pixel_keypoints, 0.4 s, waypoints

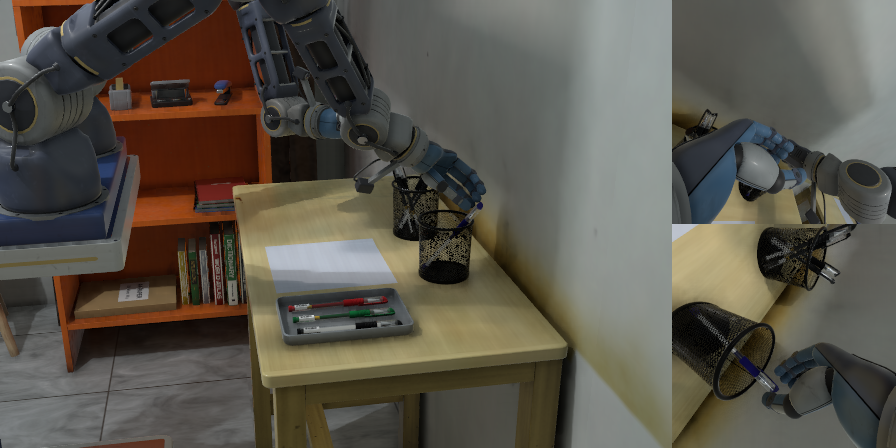R 208 -36 1288, 68 72 -15, 41 -20 89, 24, tips 13 21 104, 18 58 105, 3 57 105, -10 58 102. L 49 -172 1371, 21 20 -96, -97 -5 -22, 25, tips 13 -21 105, 18 -58 105, 3 -58 105, -10 -58 102. Camera 557, -1 -93 -36

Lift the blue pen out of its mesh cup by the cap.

R581394499630478498637469501t500500500i500500500m500500500r500500500 L512339500516345500540348500t500500500i500501500m500500500r500500500
